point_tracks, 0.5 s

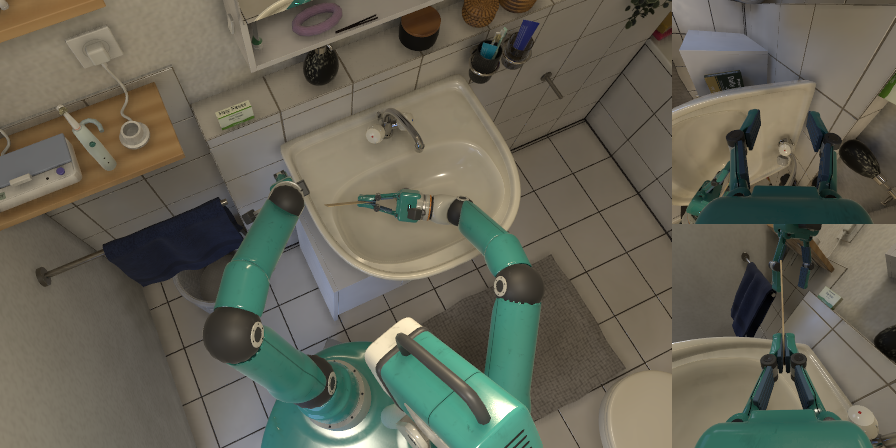R 67 -56 1302, -99 -11 7, 9 -96 -27, 1. L -110 -79 1261, -6 -18 98, -44 -88 -18, 60. Camera 2135, 0 -35 -94
0: (412.2, 205.2, 1.293)
1: (362.2, 204.0, 1.305)
2: (363.0, 195.6, 1.299)
10: (286.3, 195.6, 1.143)
11: (280.1, 174.0, 1.254)
12: (295.7, 204.3, 1.268)

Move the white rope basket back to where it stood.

0: (412.2, 205.2, 1.293)
1: (362.1, 203.9, 1.305)
2: (363.0, 195.8, 1.299)
10: (274.6, 192.2, 1.220)
11: (261.3, 178.9, 1.331)
12: (285.3, 200.5, 1.345)
